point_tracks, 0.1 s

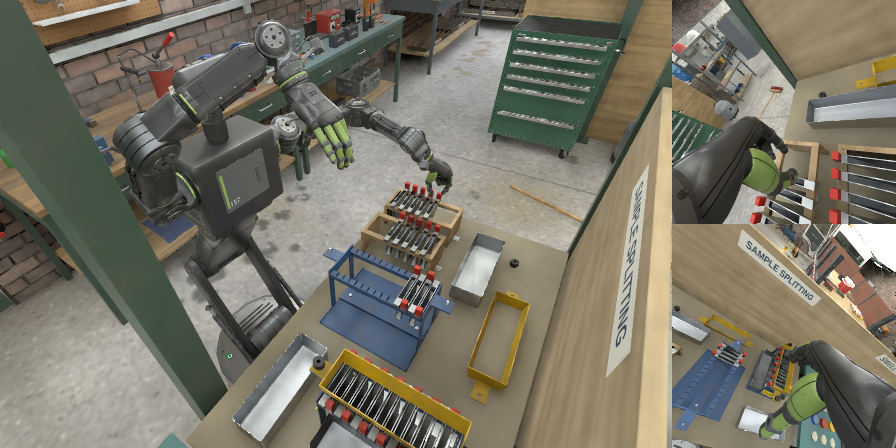R -19 -154 774, 4 75 67, 77 40 -50, 96, tips 15 -12 123, 21 106 124, 4 106 125, -13 107 122, -28 104 102. L 351 -111 1284, 4 74 67, -100 7 -1, 14, tips 15 -27 124, 15 -67 125, 7 -43 74, -10 -41 66, -21 -39 59. Base. Camera 1024, -5 -74 -67
0: (321.8, 92.6, 0.695)
1: (305.4, 140.9, 0.803)
2: (347.5, 157.7, 0.745)
3: (0.015, -0.012, 0.123)
4: (0.021, 0.106, 0.124)
5: (0.004, 0.106, 0.125)
6: (-0.013, 0.107, 0.122)
7: (-0.028, 0.104, 0.102)
10: (441.6, 161.0, 1.204)
11: (431.6, 191.1, 1.284)
12: (441.4, 190.4, 1.284)
13: (0.015, -0.027, 0.124)
14: (0.015, -0.067, 0.125)
15: (0.007, -0.043, 0.074)
16: (-0.010, -0.041, 0.066)
17: (-0.021, -0.039, 0.059)
base: (0.000, 0.000, 0.000)

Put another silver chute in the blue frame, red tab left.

0: (321.8, 92.6, 0.694)
1: (305.5, 140.8, 0.803)
2: (347.5, 157.7, 0.745)
10: (443.0, 156.3, 1.231)
11: (433.5, 186.7, 1.308)
12: (442.2, 184.7, 1.314)
13: (0.015, -0.026, 0.125)
15: (0.006, -0.044, 0.075)
